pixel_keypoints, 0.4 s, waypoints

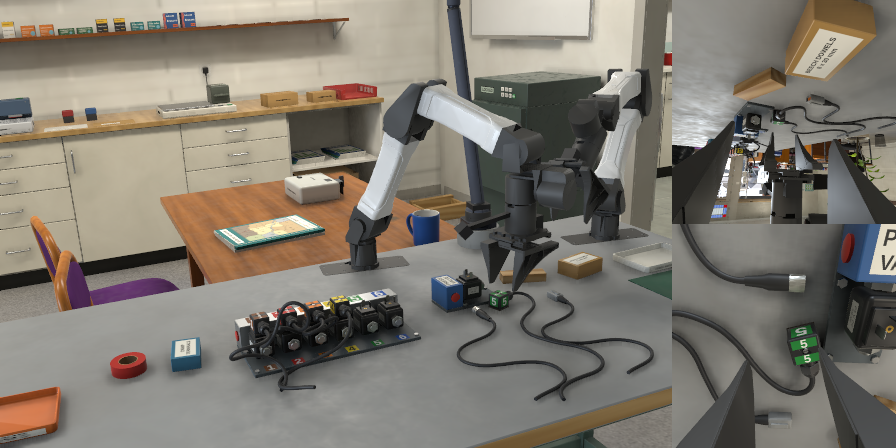R 311 106 1288, 5 96 28, -58 -20 79, 53. L 499 -15 1470, -46 84 -28, 63 9 -77, 75. Camera 551, -6 -96 -29

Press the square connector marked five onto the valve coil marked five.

R668492508682591509651576507 L752419500752490500712485500
